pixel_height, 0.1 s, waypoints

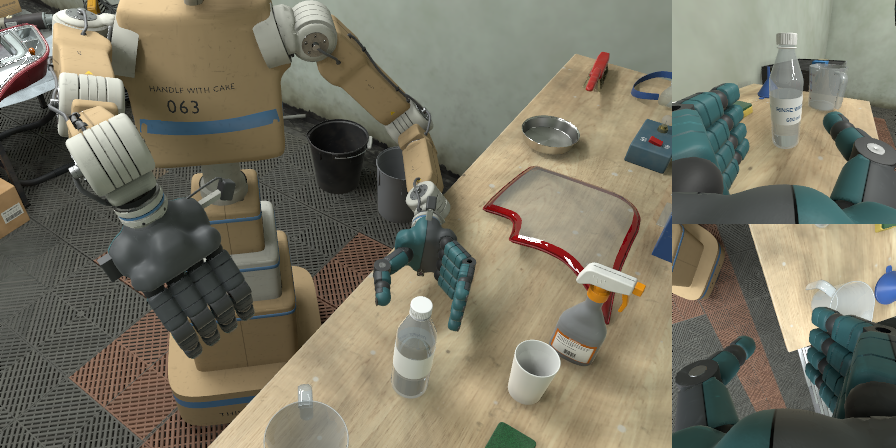R -186 650 526, 23 97 -3, 59 -16 -79, 71, tips 0 -53 181, 43 45 184, 14 45 184, -14 45 184, -43 45 184. L 155 817 679, -16 -1 -99, -99 -1 16, 107, tips 0 67 181, 43 -66 184, 14 -66 184, -14 -66 184, -43 -66 184. Camera 928, 0 68 73, 100 0 0

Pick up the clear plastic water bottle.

R213287301502508497494t500502500i500498500m500498500r500498500l500498500 L420298111500500500503t500502500i500499500m500499500r500499500l500499500
